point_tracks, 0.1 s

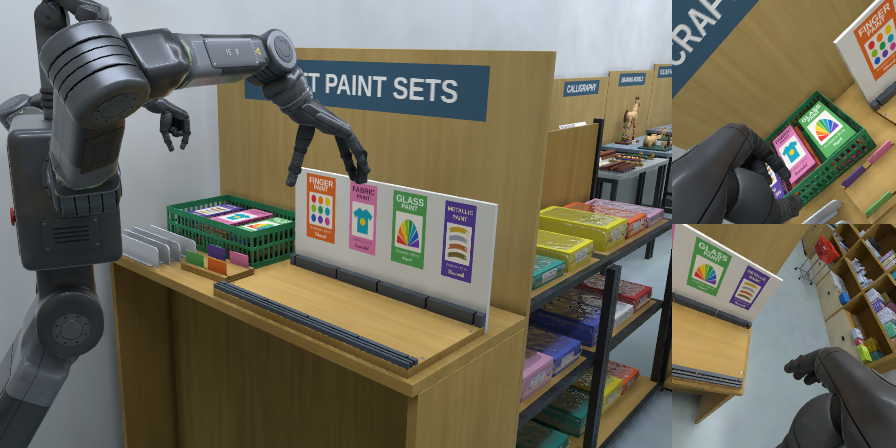R -20 -79 1083, -2 96 26, 91 -9 40, 96, tips 15 -12 123, 21 106 124, 4 106 125, -13 107 122, -28 104 102. L -432 -213 1738, 0 94 35, -75 23 -61, 8, tips 15 -30 125, 15 -63 126, 6 -44 75, -10 -40 66, -21 -39 59. Base. Camera 613, 2 -97 -26
0: (324.1, 104.5, 1.051)
1: (291.1, 178.6, 1.060)
2: (354.1, 174.2, 1.106)
3: (0.015, -0.012, 0.123)
4: (0.021, 0.106, 0.124)
5: (0.004, 0.106, 0.125)
6: (-0.013, 0.107, 0.122)
7: (-0.028, 0.104, 0.102)
10: (171.9, 100.0, 1.697)
11: (171.2, 145.2, 1.730)
12: (180.6, 143.6, 1.747)
13: (0.015, -0.030, 0.125)
14: (0.015, -0.063, 0.126)
15: (0.006, -0.044, 0.075)
16: (-0.010, -0.040, 0.066)
17: (-0.021, -0.039, 0.059)
base: (0.000, 0.000, 0.000)

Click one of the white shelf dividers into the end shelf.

0: (324.3, 104.6, 1.051)
1: (291.2, 178.7, 1.060)
2: (354.2, 174.3, 1.106)
10: (159.4, 116.9, 1.735)
11: (159.7, 161.0, 1.767)
12: (168.9, 159.1, 1.785)
14: (0.016, -0.063, 0.125)
15: (0.006, -0.043, 0.075)
